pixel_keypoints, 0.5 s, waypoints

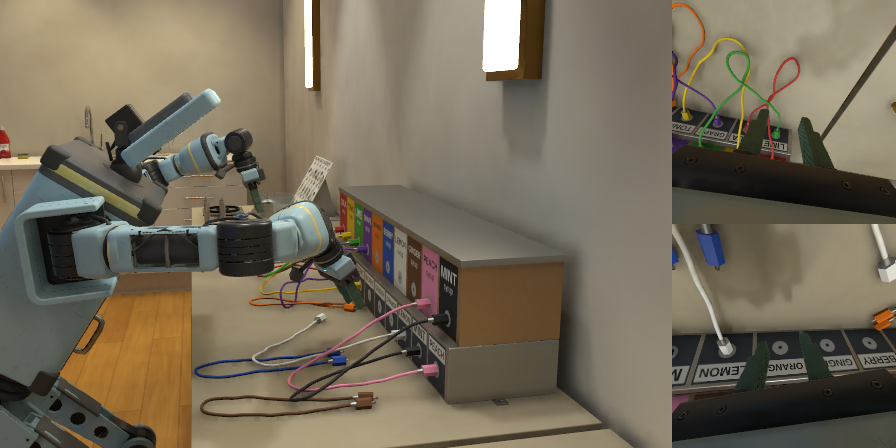R 41 174 1532, 44 80 40, -48 -16 86, 38. L -235 -52 2046, 26 94 23, -21 -18 96, 38. Base. Camera 557, -1 -98 -19

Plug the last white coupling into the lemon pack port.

R470549569494605587475600573 L411417500422471500423475500
